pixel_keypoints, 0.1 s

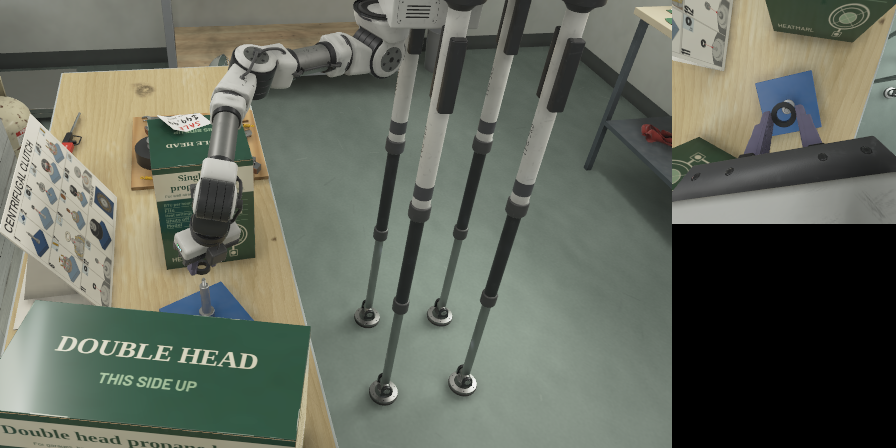R -260 78 1213, -27 53 81, 79 -36 50, 32. Base. Camera 1035, 6 -77 -64

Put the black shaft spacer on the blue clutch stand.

R374522510357574512376561507 B500500500
